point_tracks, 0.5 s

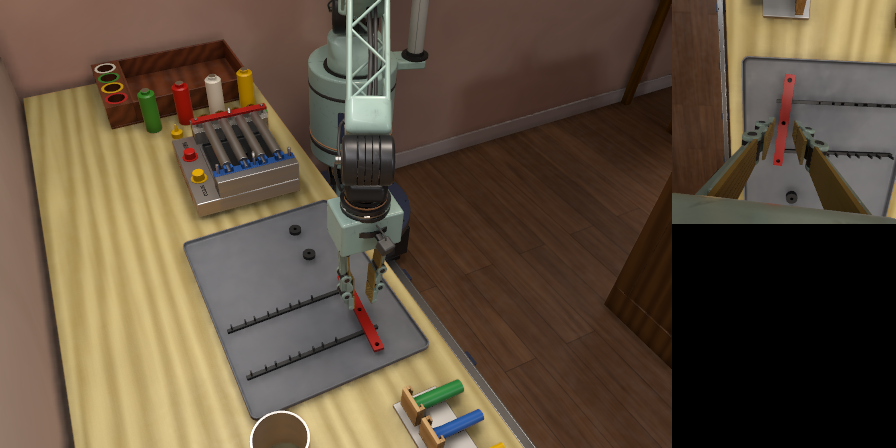R 50 143 1175, -1 73 68, -94 23 -26, 37. Base. Camera 980, 0 -73 -68
0: (361.6, 251.6, 1.094)
1: (372.0, 288.8, 1.183)
2: (346.6, 296.0, 1.168)
base: (0.000, 0.000, 0.000)

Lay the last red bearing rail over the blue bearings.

0: (361.5, 262.8, 1.116)
1: (371.8, 298.6, 1.205)
2: (346.8, 305.7, 1.190)
